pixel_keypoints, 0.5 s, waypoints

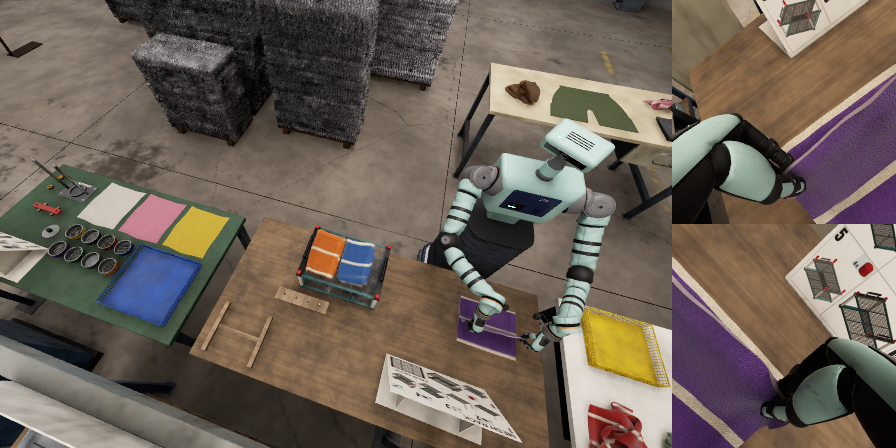R 596 437 1193, 7 26 96, -29 93 -22, 0, tips 14 31 106, 16 43 106, 3 41 105. L 797 492 1163, -13 19 97, 30 -93 22, 0, tips 13 -32 105, 18 -43 106, 2 -39 105. Base. Camera 2125, 2 -53 -85

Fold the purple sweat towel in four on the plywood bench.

R641663518630655516630661516t501525489i500484493m501493497 L703692519680675518679687516t502477490i497517492m502507496
